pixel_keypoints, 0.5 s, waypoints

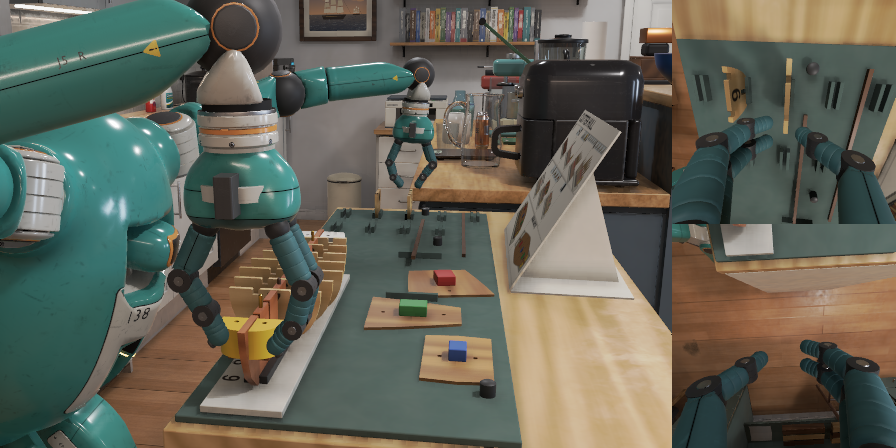R -70 85 593, 2 97 23, 99 2 -16, 34, tips 0 -26 145, 12 25 146, -12 25 147. L 164 -96 1647, -6 97 23, 98 10 -15, 24, tips 0 21 145, 12 -20 147, -12 -19 146. Base. Camera 384, 0 -97 -23

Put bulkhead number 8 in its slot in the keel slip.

R405437500382655499442658500t500500500i500501500m500500500 L577357502583438502561435503t500499500i500500500m500501500 B500500500
